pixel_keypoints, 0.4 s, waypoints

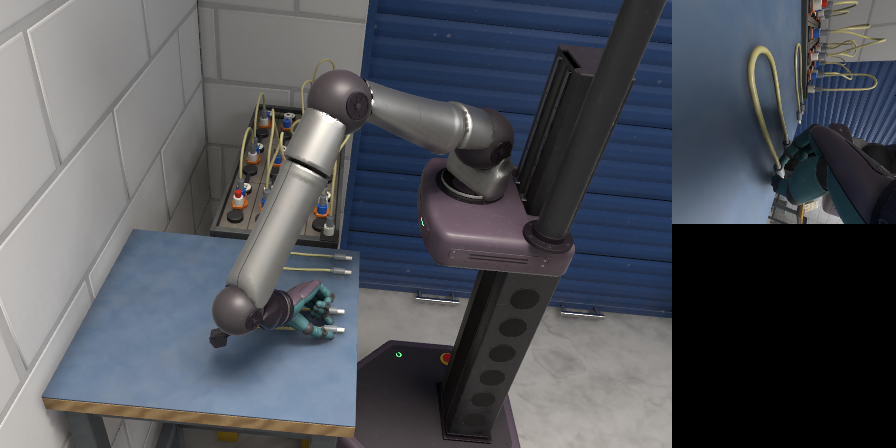R -16 189 1030, 68 59 44, 2 -61 79, 8, tips 15 31 124, 15 63 125, 7 44 74, -10 40 66, -21 39 60. Base. Camera 792, 9 -79 -61

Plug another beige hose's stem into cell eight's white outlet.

R444600500490658503491645497t500506500i501496500m500500499r500501499l500500499 B500500500
